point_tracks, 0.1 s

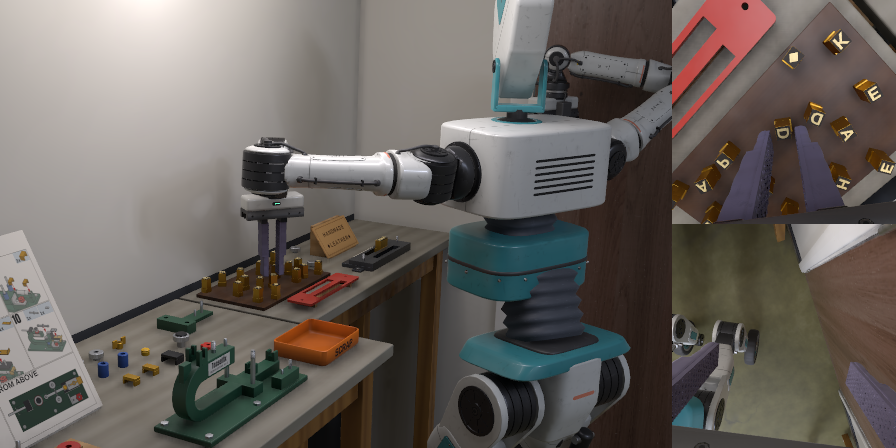R 519 -144 2252, -2 97 24, 82 -12 56, 128. L -139 99 2008, -2 97 24, -91 8 -41, 23. Base. Camera 632, 2 -97 -24
0: (551.2, 115.1, 2.223)
1: (525.9, 166.7, 2.211)
2: (567.8, 161.6, 2.294)
10: (271.4, 214.7, 1.979)
11: (261.7, 269.3, 1.999)
12: (280.3, 267.3, 2.016)
base: (0.000, 0.000, 0.000)

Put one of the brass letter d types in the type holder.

0: (551.2, 115.0, 2.223)
1: (525.9, 166.6, 2.211)
2: (567.7, 161.5, 2.294)
10: (271.9, 220.1, 1.982)
11: (266.7, 273.9, 2.007)
12: (275.4, 273.0, 2.015)
